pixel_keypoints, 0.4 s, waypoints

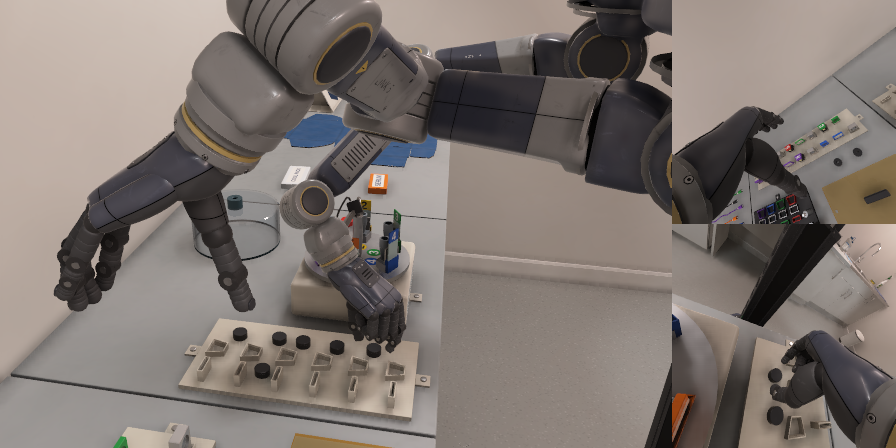R 60 178 938, -1 90 44, 86 23 -45, 23, tips 15 20 124, 15 73 126, 6 44 74, -10 40 66, -22 39 59. L -129 50 466, -1 90 44, 98 9 -16, 96, tips 15 12 123, 21 -106 124, 4 -106 125, -13 -107 122, -28 -104 102. Base. Camera 612, 1 -90 -44

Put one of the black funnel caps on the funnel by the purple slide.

R541581507528675504546684510t500508500i500490500m500500500r500500499l500500500 L314373500 B500500500
